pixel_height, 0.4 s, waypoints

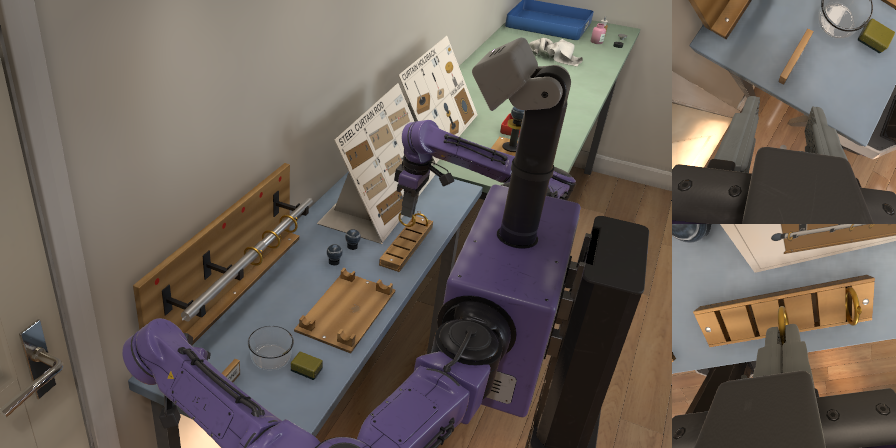R 222 965 1523, -5 100 3, 46 -1 89, 5. L -214 898 881, 7 79 61, 99 0 -12, 45. Base. Camera 1073, 2 55 83, 100 -4 0

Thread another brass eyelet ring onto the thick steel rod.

R378223135511499521495 L189370174500500500500 B500500500
